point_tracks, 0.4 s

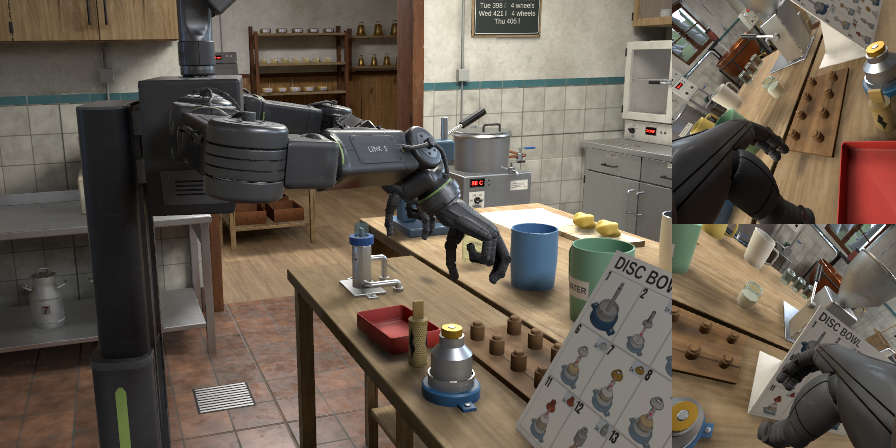R 206 74 1073, 1 97 23, 99 3 -16, 44, tips 13 11 105, 20 67 105, 6 67 106, -8 34 55, -18 33 50. L 143 16 1437, 2 97 23, -92 -7 39, 60, tips 13 -3 104, 20 -76 105, 6 -75 105, -9 -34 55, -18 -32 50. Base. Camera 546, -2 -97 -23
0: (475.7, 193.5, 1.046)
1: (451.4, 271.9, 1.079)
2: (495.0, 273.5, 1.068)
3: (0.013, 0.011, 0.105)
4: (0.020, 0.067, 0.105)
5: (0.006, 0.067, 0.106)
6: (-0.008, 0.034, 0.055)
7: (-0.018, 0.033, 0.050)
10: (407.0, 171.6, 1.410)
11: (387.9, 229.7, 1.453)
12: (426.4, 232.7, 1.422)
13: (0.013, -0.003, 0.104)
14: (0.020, -0.076, 0.105)
15: (0.006, -0.075, 0.105)
16: (-0.009, -0.034, 0.055)
17: (-0.018, -0.032, 0.050)
base: (0.000, 0.000, 0.000)

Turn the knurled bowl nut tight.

done
